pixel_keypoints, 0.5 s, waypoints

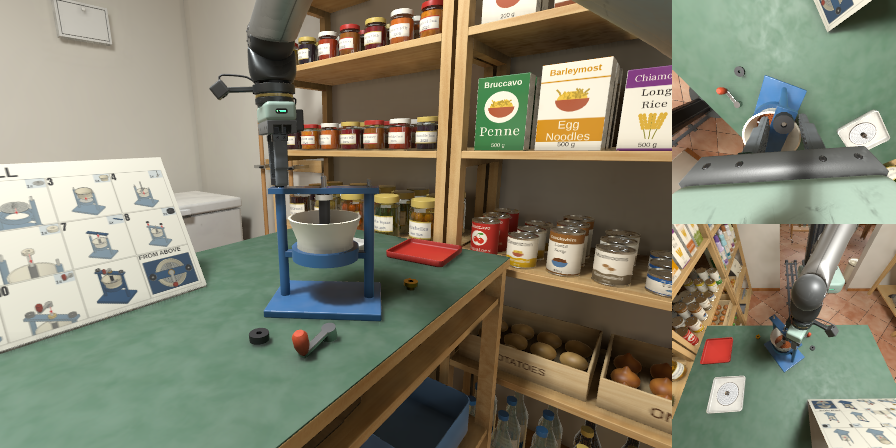R -99 -81 628, 2 97 22, -33 -20 92, 42. Base. Camera 292, -2 -97 -22

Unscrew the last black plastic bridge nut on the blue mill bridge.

R439322499431432504454427495 B500500500
